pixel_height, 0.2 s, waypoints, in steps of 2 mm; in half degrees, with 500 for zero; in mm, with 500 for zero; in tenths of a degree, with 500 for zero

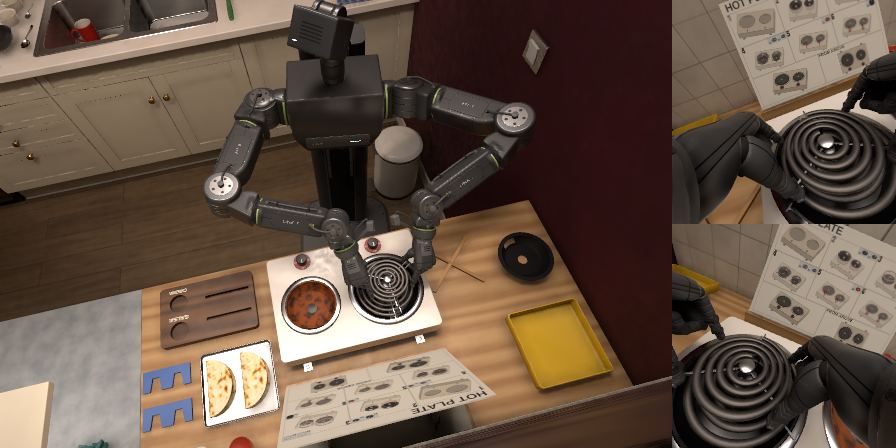R 32 1048 422, 35 94 6, 13 1 -99, 47, tips 3 2 105, 9 84 105, 5 38 53, -8 35 47, -18 35 43. L 135 1047 446, -37 92 -11, -32 -1 95, 42, tips 7 -2 106, 10 -76 107, 6 -38 52, -9 -36 47, -19 -35 43. Base. Camera 2030, -5 87 50, 100 6 0

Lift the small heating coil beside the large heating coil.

R368280491500497498501t501499500i500499500m500500500r500499500l500500500 L407271491499500499502t500502500i500499500r500500500l500500500 B500500500
